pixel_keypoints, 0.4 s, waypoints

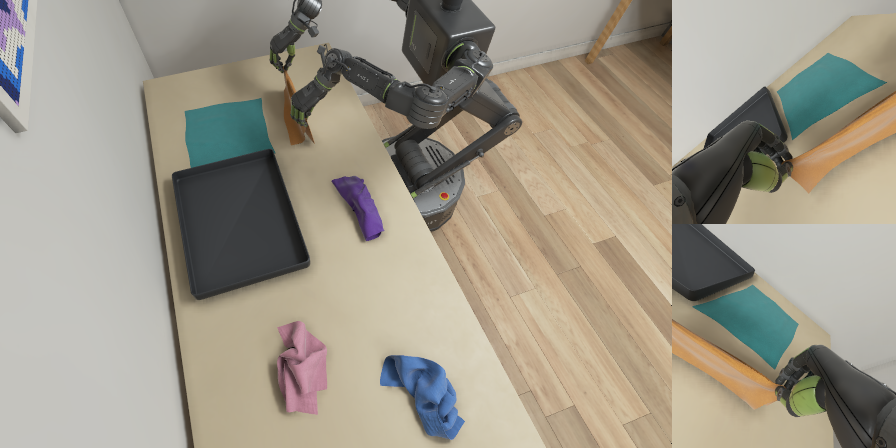R -179 -549 1427, -1 54 84, -95 27 -18, 0, tips 16 45 122, 21 59 125, 4 57 124, -12 54 122, -27 56 109. L -100 -344 1309, -2 52 85, 94 -27 19, 0, tips 17 -45 122, 21 -59 125, 4 -56 124, -12 -54 121, -28 -55 109. Base. Camera 1835, 0 -52 -85

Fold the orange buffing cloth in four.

R455221512460266512452269510t501511496i499489496m500499500r500501500l500501500 L476296512478340511472342510t501488495i499511496m500502499r500500500l500499500 B500500500
